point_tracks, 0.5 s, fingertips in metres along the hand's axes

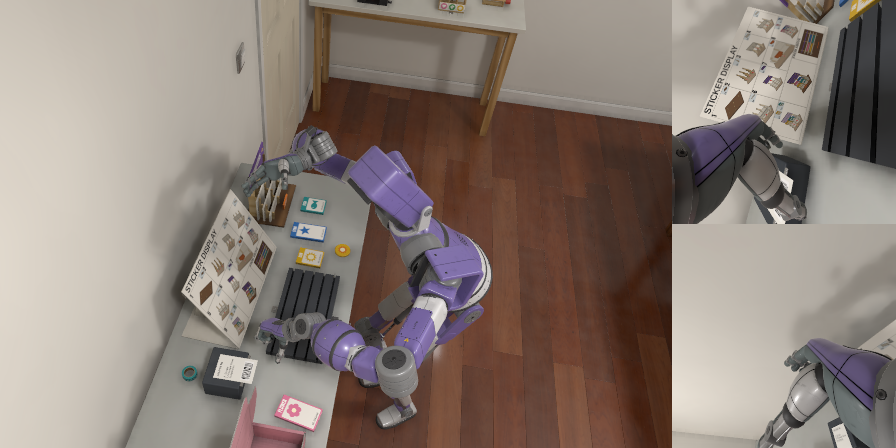R -191 -102 1589, -25 68 -68, -94 -1 34, 96, tips 15 -12 123, 21 106 124, 4 106 125, -13 107 122. L -201 363 1734, -37 79 49, 67 59 -45, 58, tips 15 3 124, 15 -97 126, 6 -44 74, -10 -40 66. Base. Camera 1675, 5 -65 -76
0: (278.3, 158.1, 1.671)
1: (283.7, 185.0, 1.570)
2: (244.9, 185.4, 1.609)
3 thumb: (0.015, -0.012, 0.123)
4 index: (0.021, 0.106, 0.124)
5 middle: (0.004, 0.106, 0.125)
6 ring: (-0.013, 0.107, 0.122)
10: (279.7, 317.3, 1.676)
11: (275.0, 355.6, 1.717)
12: (258.4, 337.5, 1.752)
13 thumb: (0.015, 0.003, 0.124)
14 index: (0.015, -0.097, 0.126)
15 middle: (0.006, -0.044, 0.074)
16 ring: (-0.010, -0.040, 0.066)
base: (0.000, 0.000, 0.000)

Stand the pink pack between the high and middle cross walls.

0: (278.3, 158.1, 1.671)
1: (283.7, 185.1, 1.570)
2: (244.9, 185.4, 1.609)
10: (288.3, 338.9, 1.648)
11: (275.8, 374.1, 1.694)
12: (267.9, 351.1, 1.740)
16 ring: (-0.010, -0.040, 0.065)
